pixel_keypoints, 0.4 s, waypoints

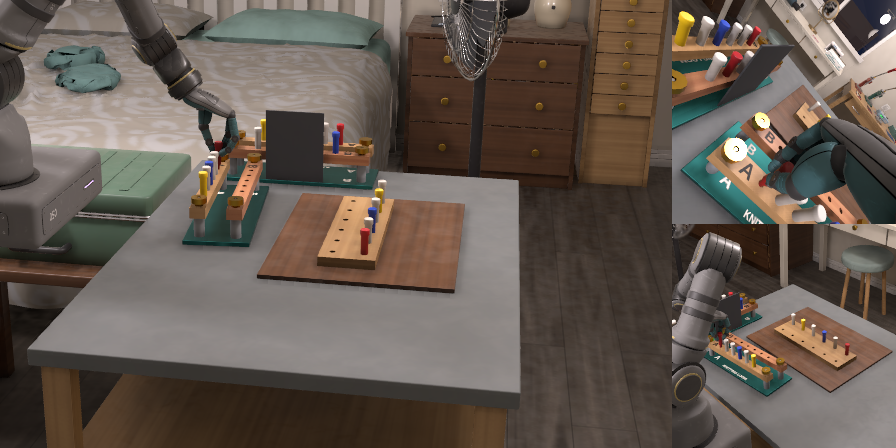R -212 -135 2004, -3 94 34, 100 5 -5, 2, tips 13 33 104, 18 44 105, 3 50 105. Base. Camera 662, 2 -94 -34

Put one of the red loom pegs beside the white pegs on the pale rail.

R379299502375397502384398502t502515494i498492496m501493497 B500500500
